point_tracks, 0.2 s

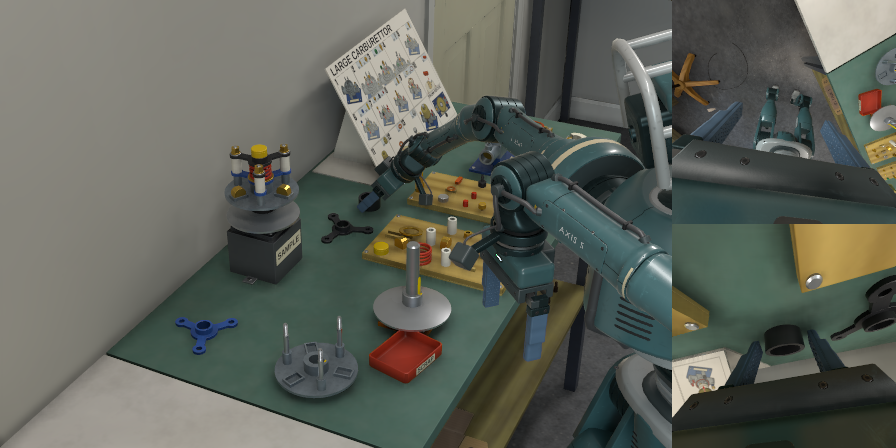R 80 -56 2363, -54 49 68, -51 45 -73, 64. L 225 128 1334, 2 85 52, -31 -49 82, 110. Base. Camera 1198, -2 -85 -52
0: (400.7, 170.4, 2.281)
1: (378.9, 190.3, 2.393)
2: (361.0, 206.4, 2.332)
10: (516.7, 243.5, 1.271)
11: (488.5, 294.5, 1.387)
12: (533.3, 352.0, 1.281)
base: (0.000, 0.000, 0.000)

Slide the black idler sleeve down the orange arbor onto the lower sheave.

0: (400.7, 170.5, 2.281)
1: (376.7, 192.2, 2.386)
2: (363.2, 204.4, 2.340)
